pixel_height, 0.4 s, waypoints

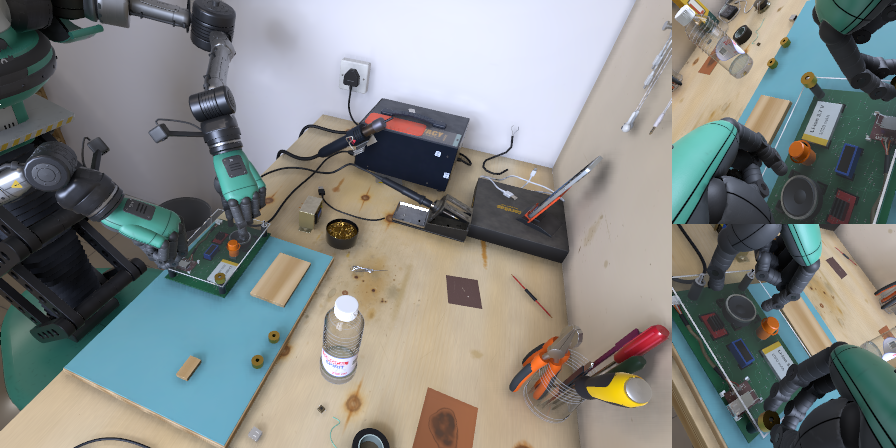R -250 494 472, 1 100 -2, 99 -1 13, 0, tips 11 38 122, 26 58 126, 6 45 122, -10 43 56, -22 42 51. L -156 496 578, -2 100 2, -54 -3 84, 32, tips 15 -14 125, 15 -79 125, 6 -43 74, -10 -40 66, -22 -39 60. Base. Camera 558, 5 64 77, 100 -7 0

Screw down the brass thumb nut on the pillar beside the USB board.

R167259062500500501500t511527488i493476489m499493495r500499500l501500500 L235226053502500502502t500500500i501496501m500500500r500500500l500500500 B500500500
